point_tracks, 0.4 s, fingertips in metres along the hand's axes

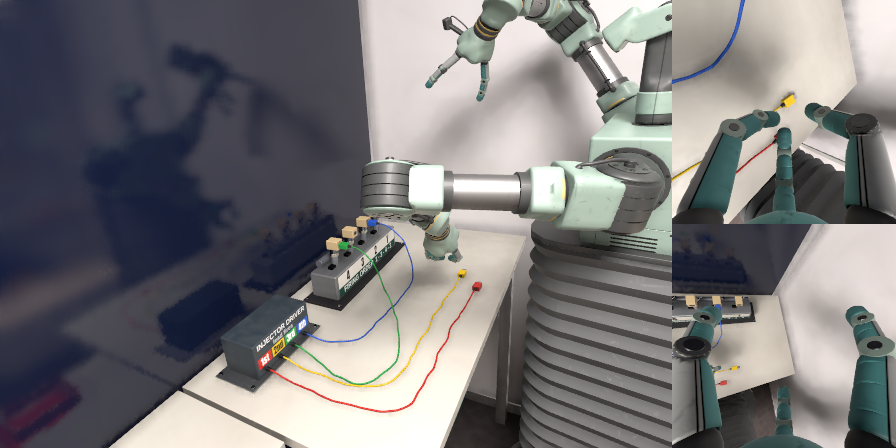R 320 -389 1088, -19 41 89, 91 -27 32, 142, tips 0 -82 147, 71 41 147, -71 41 147. L 308 84 1132, 36 45 82, 24 -89 38, 26, tips 0 35 147, 12 -7 146, -12 -7 147. Base. Camera 630, -11 -93 -36
0: (477.2, 41.3, 0.981)
1: (429.3, 82.4, 1.062)
2: (478.5, 72.9, 1.115)
3 thumb: (0.000, -0.082, 0.147)
4 index: (0.071, 0.041, 0.147)
5 middle: (-0.071, 0.041, 0.147)
10: (438.9, 235.1, 1.034)
11: (446.7, 245.7, 1.141)
12: (444.4, 261.0, 1.123)
13 thumb: (0.000, 0.035, 0.147)
14 index: (0.012, -0.007, 0.146)
15 middle: (-0.012, -0.007, 0.147)
base: (0.000, 0.000, 0.000)

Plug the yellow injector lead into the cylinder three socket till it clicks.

0: (477.2, 41.4, 0.983)
1: (429.3, 82.5, 1.063)
2: (478.5, 73.1, 1.116)
10: (445.4, 249.2, 1.071)
11: (456.4, 258.8, 1.172)
12: (452.8, 273.8, 1.156)
13 thumb: (0.000, 0.036, 0.147)
15 middle: (-0.013, -0.006, 0.147)
